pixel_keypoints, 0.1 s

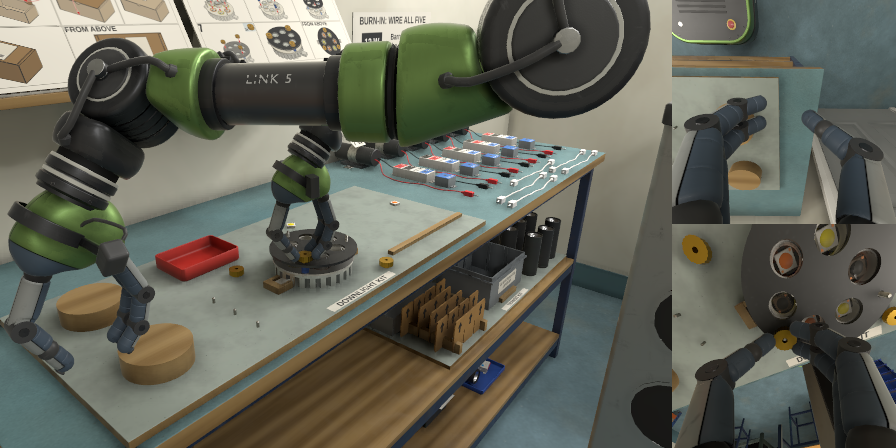R -50 41 822, 2 92 39, 87 -21 45, 15, tips 0 -17 145, 12 14 145, -12 15 146. L -230 114 496, 0 93 38, -71 26 -65, 36, tips 0 27 145, 12 -26 147, -12 -26 146. Base. Camera 425, 0 -93 -38

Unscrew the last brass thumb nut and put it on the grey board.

R466429498465542498471534499t500516493i500491496m500489496 L233503500230695503284661497i500500500m500500500 B500500500
